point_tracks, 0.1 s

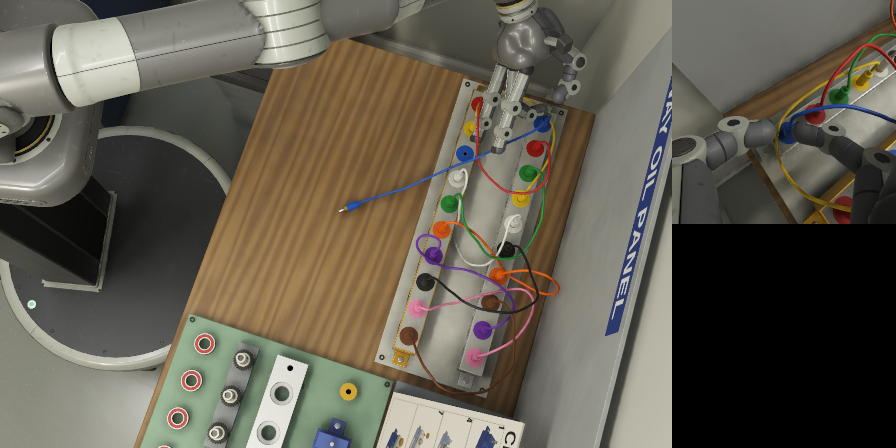R 354 -192 1410, 41 76 51, -83 54 -15, 15, tips 0 -20 158, 30 125 157, 0 18 160, -30 126 155. Base. Camera 1408, 0 -23 -97
0: (529.0, 43.3, 1.349)
1: (558.5, 100.8, 1.413)
2: (541.7, 111.9, 1.408)
3: (0.000, -0.020, 0.158)
4: (0.030, 0.125, 0.157)
5: (0.000, 0.018, 0.160)
6: (-0.030, 0.126, 0.155)
base: (0.000, 0.000, 0.000)

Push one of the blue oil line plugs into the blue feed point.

0: (535.1, 28.4, 1.318)
1: (565.5, 82.9, 1.390)
2: (548.0, 94.8, 1.388)
6: (-0.030, 0.127, 0.154)
